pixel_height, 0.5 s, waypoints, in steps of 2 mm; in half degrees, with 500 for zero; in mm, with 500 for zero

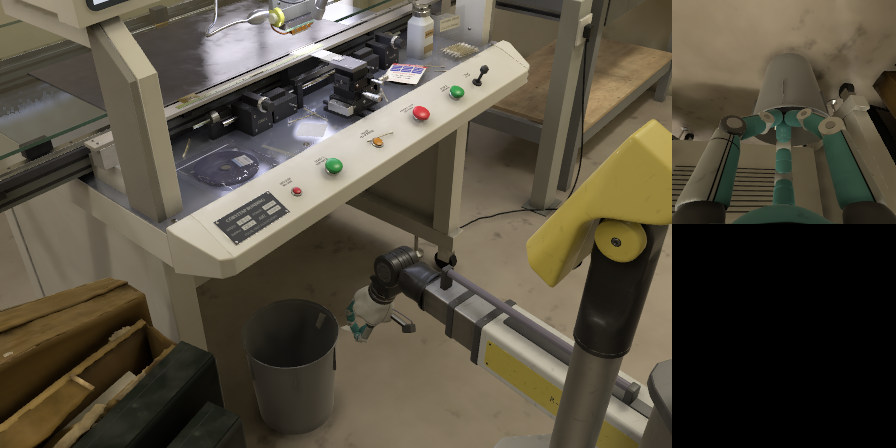R 22 1079 1102, -31 93 22, -86 -18 -47, 2, tips 0 -11 145, 8 5 145, -7 3 144. Camera 1432, -2 58 82, 100 3 0

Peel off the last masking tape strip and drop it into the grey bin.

R311312181506500508498t500501499i499498499m501500500
